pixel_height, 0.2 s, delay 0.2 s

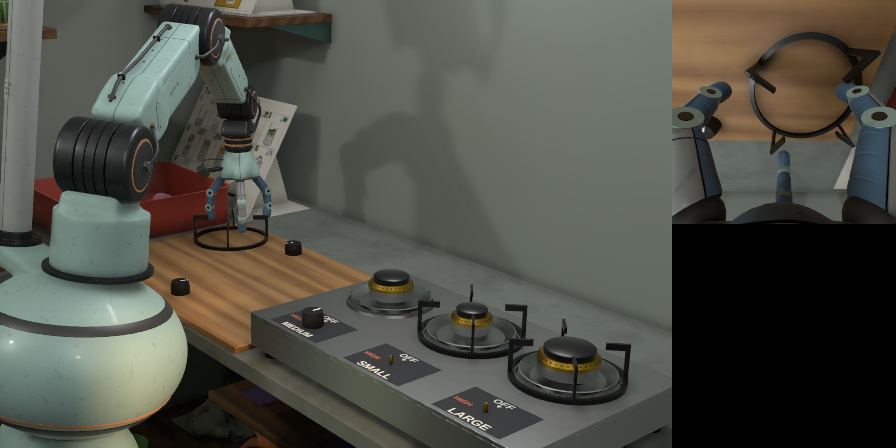R -204 604 2065, 0 100 -1, -14 1 99, 123, tips 0 -71 147, 60 35 147, -59 34 147. Base. Camera 673, 0 29 96, 100 -1 0

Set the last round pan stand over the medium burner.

R239216069500500500487t500506500i494497500m507496500
